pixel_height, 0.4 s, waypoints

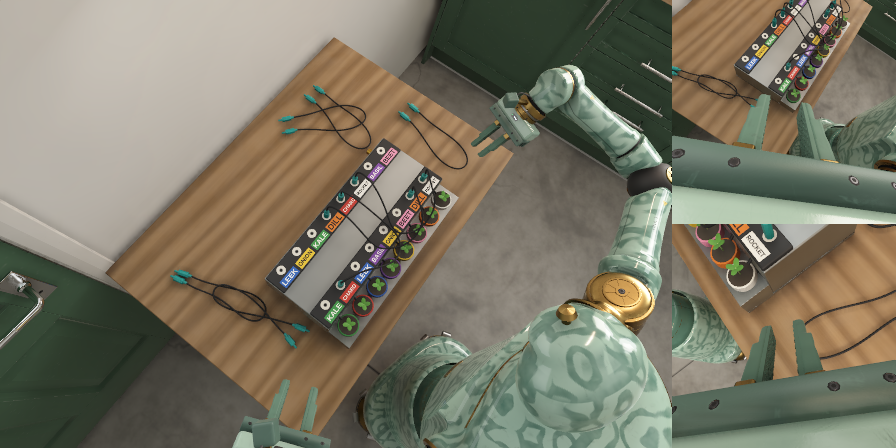R 394 908 512, -57 77 -29, -46 0 89, 20. L -21 659 -31, 18 70 69, 97 0 -25, 30. Base. Camera 1030, 5 95 32, 100 -5 0

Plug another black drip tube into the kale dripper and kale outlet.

R464165011500498499500 L297393371 B500500500
